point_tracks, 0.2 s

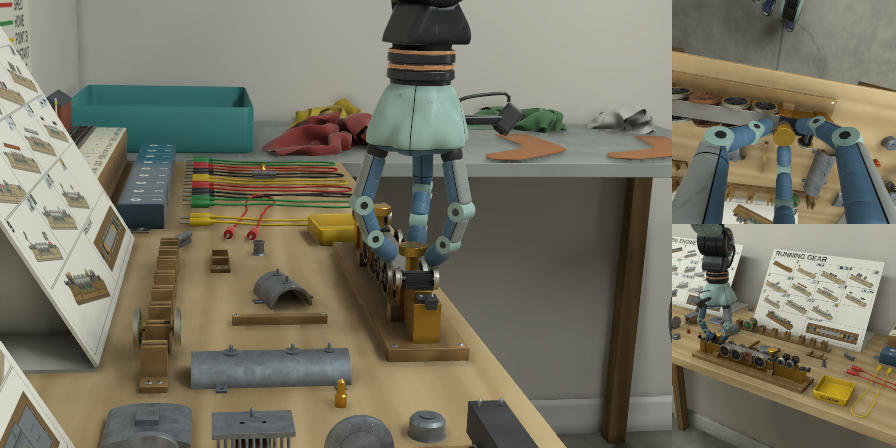R 71 19 885, -3 97 24, -22 23 -95, 31, tips 0 -23 147, 21 12 147, -20 12 147. Base. Camera 304, 3 -97 -23
0: (417.8, 113.7, 0.856)
1: (415.7, 237.0, 0.909)
2: (407.9, 250.6, 0.861)
3: (0.000, -0.023, 0.147)
4: (0.021, 0.012, 0.147)
5: (-0.020, 0.012, 0.147)
base: (0.000, 0.000, 0.000)

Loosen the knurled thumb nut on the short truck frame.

0: (417.5, 113.8, 0.856)
1: (428.0, 238.9, 0.904)
2: (395.2, 248.9, 0.866)
3: (0.000, -0.022, 0.147)
5: (-0.020, 0.011, 0.147)
